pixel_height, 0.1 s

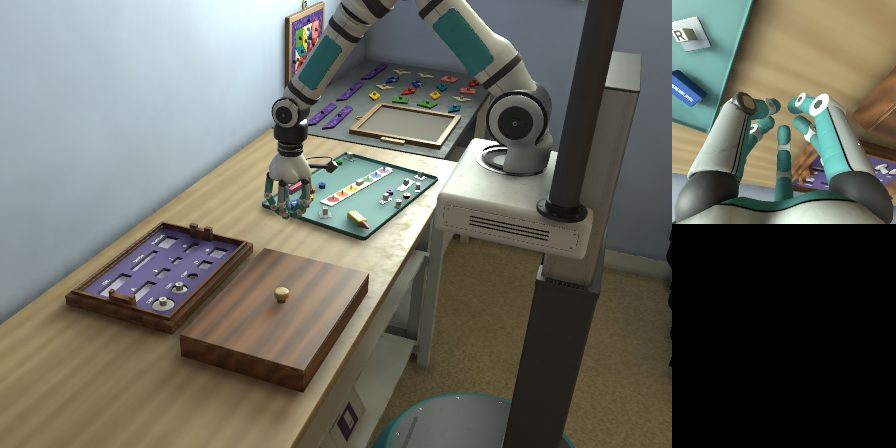R -82 789 1522, -1 100 -1, -81 -1 -58, 25, tips 0 -21 147, 20 -6 147, 12 17 147, -12 17 147, -19 -7 146. Base. Camera 866, 2 48 88, 100 -4 0

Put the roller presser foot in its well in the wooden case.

R304203069501537499501i500500500m500500500r500500500l501501500 B500500500
